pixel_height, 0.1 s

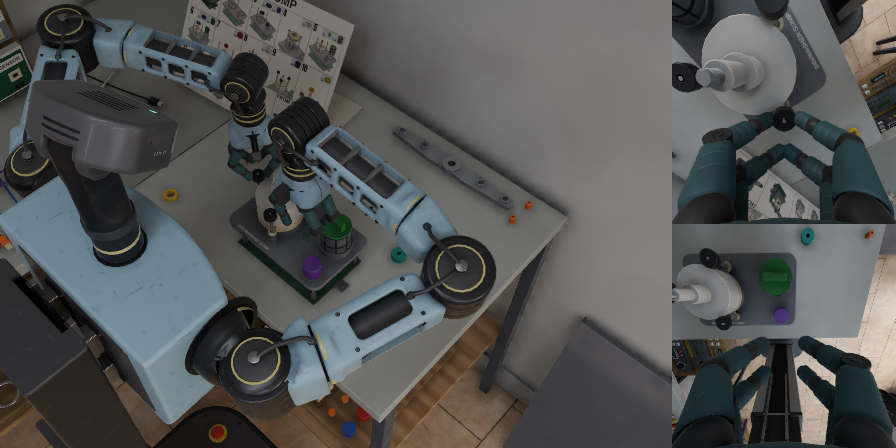R -55 970 719, 0 100 0, 73 0 -69, 29, tips 18 -22 131, 19 23 131, -19 23 131, -19 -23 131. L -156 1063 918, 0 100 0, -98 0 -19, 17, tips 20 16 130, 19 -17 130, -19 -4 126, -19 5 126. Base. Camera 1230, 0 81 59, 100 0 0

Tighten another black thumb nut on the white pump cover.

R304220260500500500501t500500500i500500500m500500500r500500500 L257165168500510500485t498470483i502543468m500528477r500470477 B500500500
